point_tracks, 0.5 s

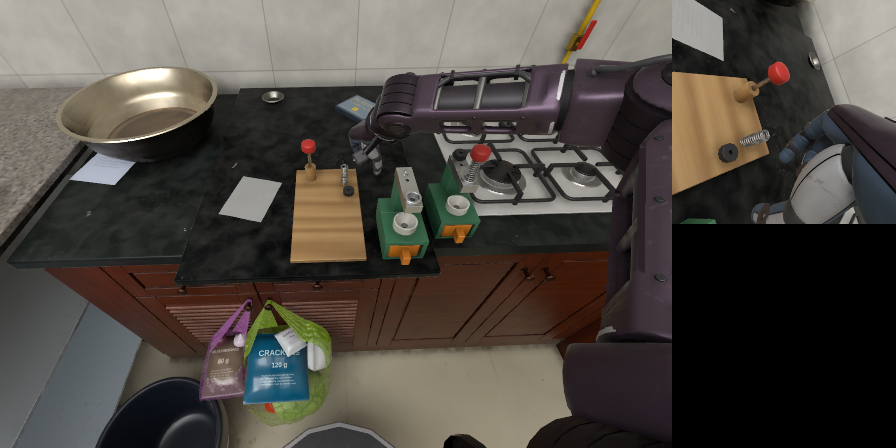R 64 -123 604, 21 52 83, -55 -64 54, 26, tips 13 12 104, 13 66 105, 5 36 62, -8 34 56, -18 33 50. Base. Head -11 50. Camera 541, 0 -64 -77
0: (358.4, 112.1, 0.505)
1: (374.2, 167.7, 0.592)
2: (360.1, 155.5, 0.617)
3: (0.013, 0.012, 0.104)
4: (0.013, 0.066, 0.105)
5: (0.005, 0.036, 0.062)
6: (-0.008, 0.034, 0.056)
7: (-0.018, 0.033, 0.050)
base: (0.000, 0.000, 0.000)
head: (-0.191, 0.874)

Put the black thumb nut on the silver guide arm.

0: (353.5, 110.5, 0.538)
1: (362.4, 169.2, 0.617)
2: (356.3, 155.3, 0.647)
5: (0.005, 0.036, 0.063)
6: (-0.008, 0.033, 0.055)
